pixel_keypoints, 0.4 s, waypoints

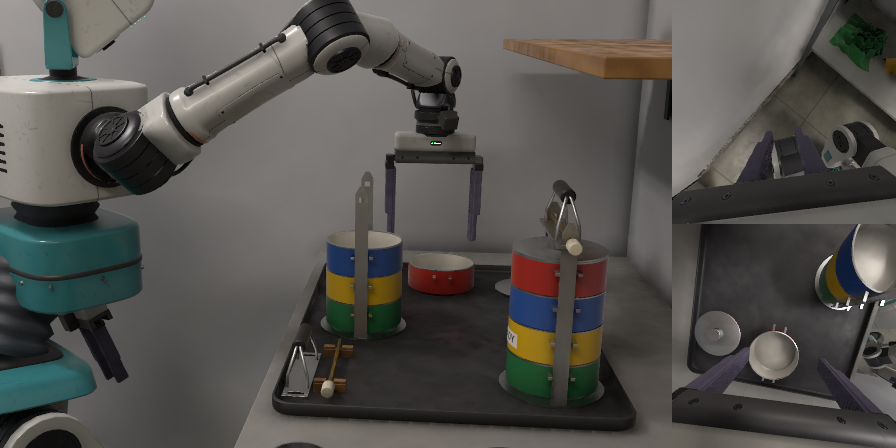R 160 13 1390, -2 98 21, -100 -2 2, 124. L -438 296 1644, 36 90 27, 64 -2 -77, 40. Base. Camera 1265, 0 -97 -24

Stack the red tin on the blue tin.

R606432513646537510562534518 L254643500286723500274718500 B500500500
